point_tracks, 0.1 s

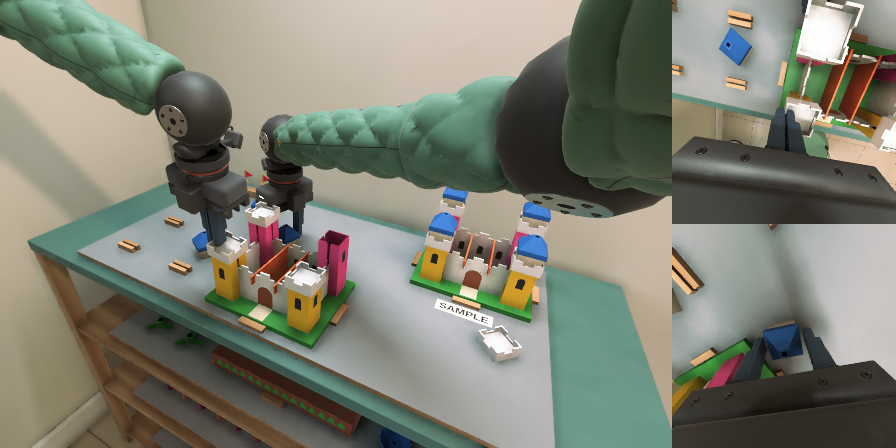R -107 23 745, -5 86 50, 70 -33 64, 52. L -193 20 559, -9 78 63, 88 36 -32, 2. Base. Camera 441, 5 -86 -51
0: (284.1, 182.2, 0.685)
1: (271.6, 239.7, 0.722)
2: (298.1, 228.0, 0.768)
10: (204.5, 170.6, 0.484)
11: (220.8, 237.7, 0.556)
12: (210.5, 232.8, 0.563)
base: (0.000, 0.000, 0.000)

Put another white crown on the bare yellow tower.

0: (284.1, 182.0, 0.684)
1: (271.6, 239.6, 0.722)
2: (298.1, 227.8, 0.768)
10: (205.1, 170.1, 0.496)
11: (220.9, 239.0, 0.560)
12: (211.5, 235.0, 0.567)
